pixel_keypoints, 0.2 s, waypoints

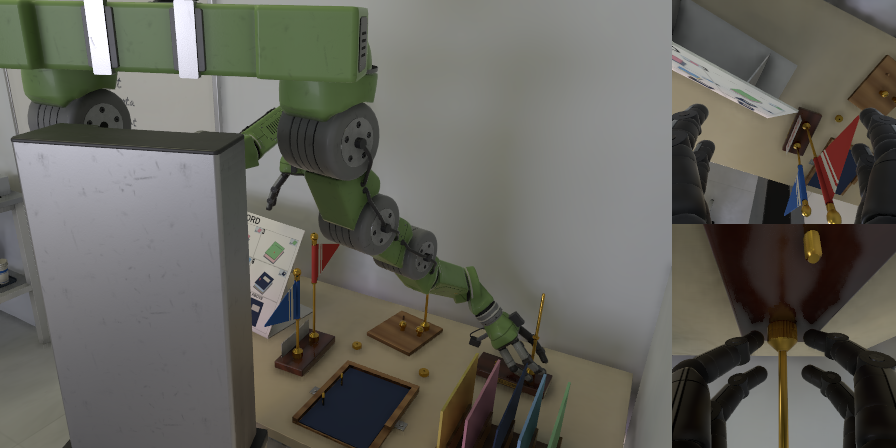R 463 332 1271, 65 76 -2, 41 -32 85, 33, tips 18 -24 147, 18 25 146, -18 24 147, -18 -24 147. L -99 -48 1444, -2 93 36, 98 8 -15, 126, tips 18 74 147, 18 -74 147, -18 -74 147, -18 74 147. Base. Camera 815, 2 -93 -36

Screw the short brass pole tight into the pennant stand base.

R662655496697720503697703499t500499500i500500500m500499500r500501500 L462405500489474500435468500 B500499500
